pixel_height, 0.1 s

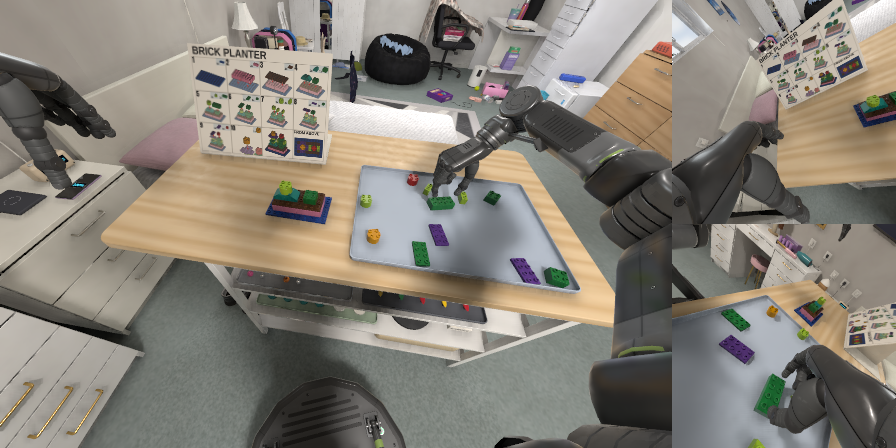R 305 392 443, 2 99 -10, -99 0 -13, 29, tips 15 16 124, 15 77 125, 6 43 74, -10 40 66, -22 40 59. L -336 184 270, 0 100 0, 20 0 -98, 96, tips 15 12 123, 21 -106 124, 4 -106 125, -13 -107 122, -28 -104 102. Base. Head -11 40. Camera 447, 3 77 64, 100 -4 0

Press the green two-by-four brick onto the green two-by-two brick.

R445192051500500500501t500499500i500500500m500500500r500500500l500500499 L082150262500500500500 B500500500 E501500
